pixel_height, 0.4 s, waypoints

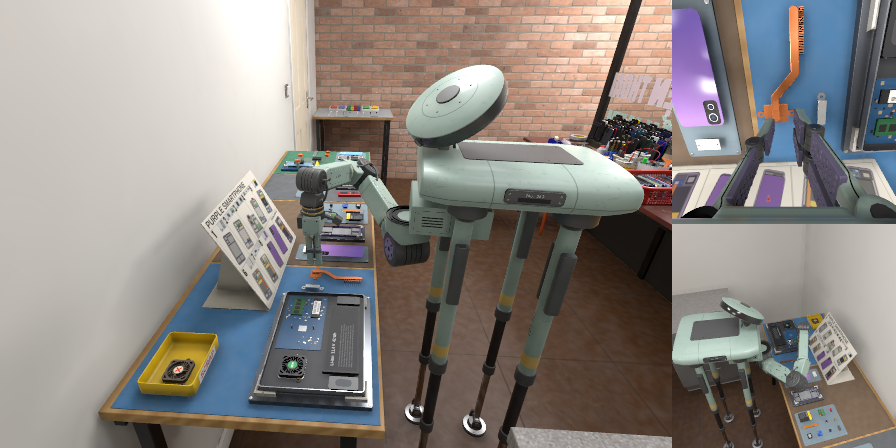R -63 588 954, 2 100 0, -13 0 -99, 24. Base. Camera 651, 0 45 89, 100 0 0

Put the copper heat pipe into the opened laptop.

R315257045501493499500 B501500500
